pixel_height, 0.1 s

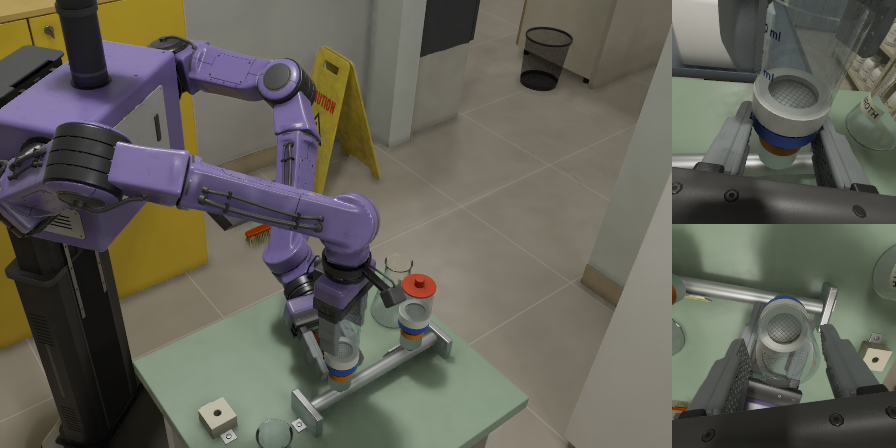R 41 780 732, 1 100 -1, -54 0 -84, 63. L 40 859 735, 43 31 -85, -89 0 -45, 52. Base. Camera 955, 2 62 79, 100 -4 0

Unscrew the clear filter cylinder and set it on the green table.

R342331174500504500500 L339366089502500501491 B500500500
